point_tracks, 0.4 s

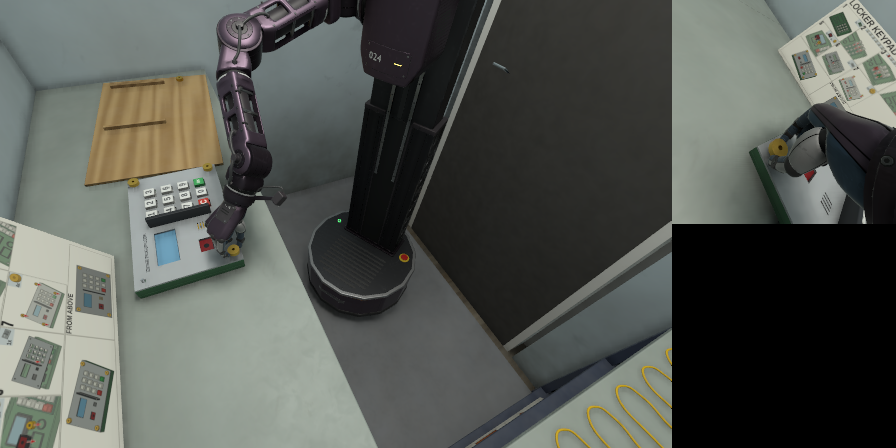R -225 54 708, -8 64 76, -59 59 -55, 11, tips 13 24 104, 12 57 105, 6 37 56, -8 35 49, -18 34 45. Base. Camera 1501, 7 -64 -77
0: (221.7, 211.2, 0.616)
1: (237.4, 243.3, 0.716)
2: (226.7, 252.2, 0.699)
3: (0.013, 0.024, 0.104)
4: (0.012, 0.057, 0.105)
5: (0.006, 0.037, 0.056)
6: (-0.008, 0.035, 0.049)
7: (-0.018, 0.034, 0.045)
base: (0.000, 0.000, 0.000)

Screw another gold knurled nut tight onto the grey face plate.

0: (222.3, 212.7, 0.620)
1: (236.0, 246.0, 0.718)
2: (229.1, 251.7, 0.707)
3: (0.013, 0.030, 0.103)
4: (0.014, 0.051, 0.104)
6: (-0.009, 0.035, 0.050)
base: (0.000, 0.000, 0.001)
